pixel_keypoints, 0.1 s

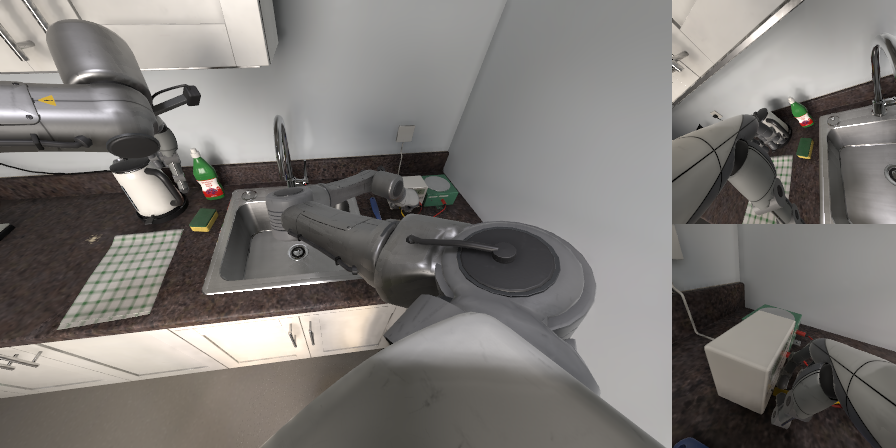R 252 -70 890, -6 35 94, 99 -8 9, 0, tips 18 41 122, 25 61 123, 7 48 68, -11 46 60. L -341 -112 485, 0 69 72, 64 56 -53, 104, tips 9 10 133, 25 -112 135, 6 -113 135, -11 -113 131. Base. Camera 629, 0 -69 -72

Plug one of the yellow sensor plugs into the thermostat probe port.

R572448507559470507563470507t503520491i498481489m500500500r500500500 L309335503351441502336404502 B500500500
